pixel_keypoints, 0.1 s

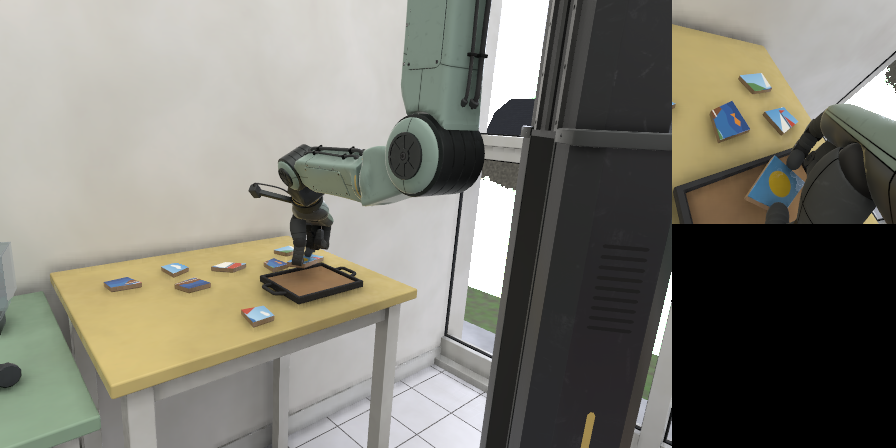R -71 87 1025, -6 97 23, 24 -21 95, 26, tips 22 25 129, 22 87 131, 8 54 76, -14 52 68. Camera 1138, 4 -97 -24

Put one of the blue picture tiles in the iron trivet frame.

R480479526474555534482550517t501517495i503484493m500500500r500500500
